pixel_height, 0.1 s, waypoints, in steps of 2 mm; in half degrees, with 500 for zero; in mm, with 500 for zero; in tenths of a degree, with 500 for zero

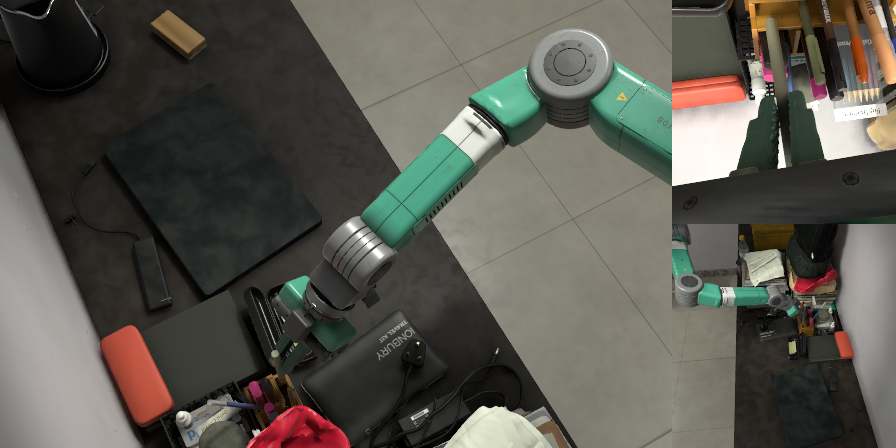R -83 1124 305, -49 76 -43, 66 0 -75, 10. Base. Camera 2050, -1 91 42, 100 1 0

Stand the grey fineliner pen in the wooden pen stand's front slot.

R281364456500500501497 B500500500
